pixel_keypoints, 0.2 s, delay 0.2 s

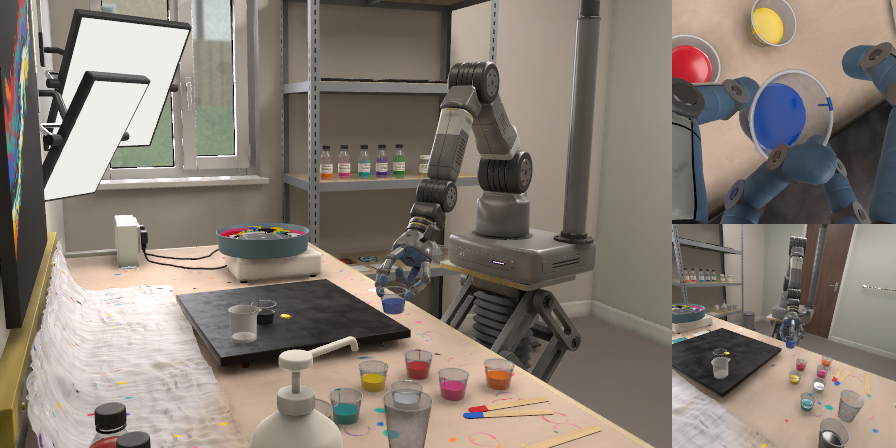R 113 131 1237, -40 83 -39, -79 -10 60, 43, tips 0 -28 123, 50 0 123, 0 29 125, 17 0 79. Camera 487, 0 -99 -17

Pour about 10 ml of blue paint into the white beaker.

R533521500513602508495594505t500504499i500500500m500495499r500500501
